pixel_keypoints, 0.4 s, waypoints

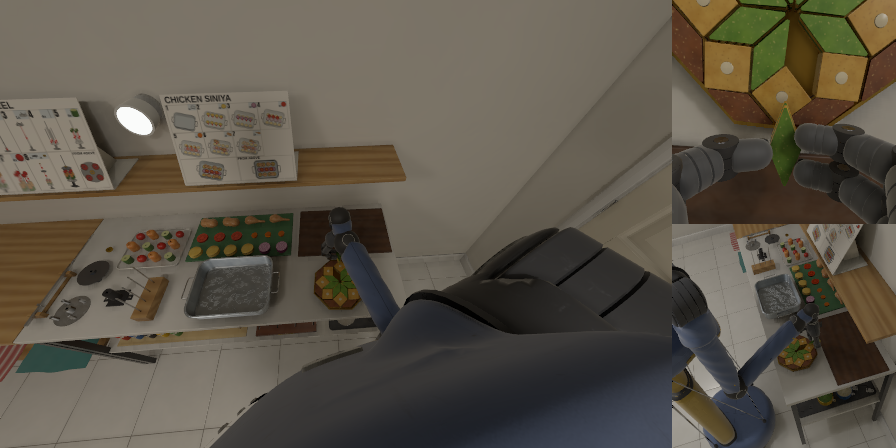R 13 139 1009, 0 62 79, -100 5 -4, 16, tips 0 -20 158, 15 17 160, -15 19 160. Base. Head -29 52. Camera 949, 0 -62 -79

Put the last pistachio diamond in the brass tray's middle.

R500536469503557472498559470t500504498i500497499m500498499 B500500500 E501500
